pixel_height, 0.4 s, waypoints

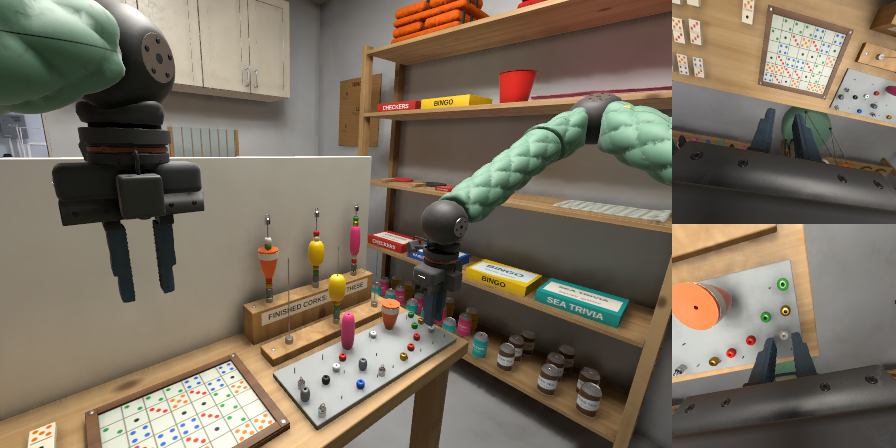R 218 353 609, 0 100 0, 77 0 64, 22. L -189 144 299, 0 100 0, 77 0 63, 24. Camera 401, 1 25 97, 100 -3 0

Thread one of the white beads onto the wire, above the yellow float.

R431325024 L146282256500500500500
